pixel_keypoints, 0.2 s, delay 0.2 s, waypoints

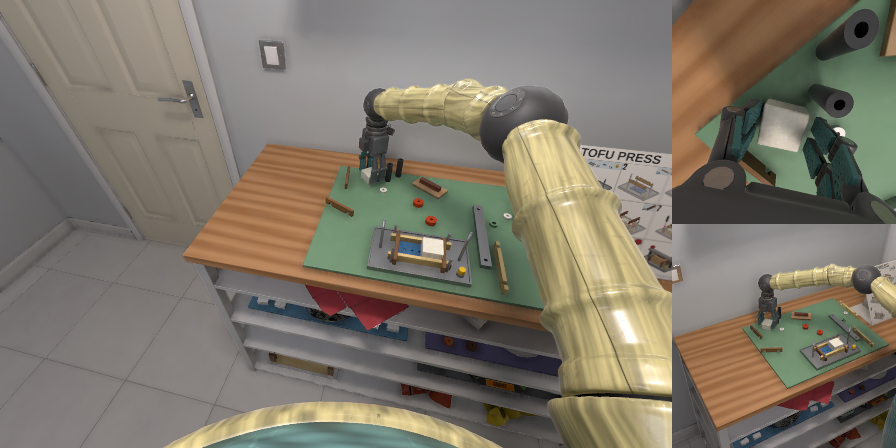R 122 -180 1036, 0 72 70, 41 64 -65, 66. Base. Camera 641, 0 -72 -70

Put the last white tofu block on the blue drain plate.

R538373500530413495540428506 B500500500
